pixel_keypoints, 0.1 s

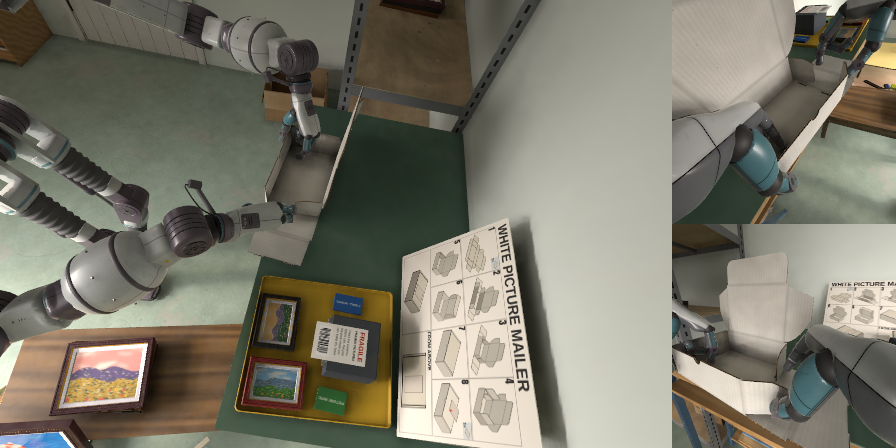R -153 -30 913, 17 -8 98, 98 -6 -17, 34, tips 22 20 153, 22 94 155, 9 54 93. L -134 -235 1063, -45 49 75, -67 -74 7, 31, tips 21 -22 154, 22 -92 154, 8 -54 92. Base. Camera 1692, 12 -50 -86

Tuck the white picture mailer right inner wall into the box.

R426486504434483503451481505t500501500i499500500m500500500 L472354522448379519462404521t500500500i495465498m500500500 B500500500
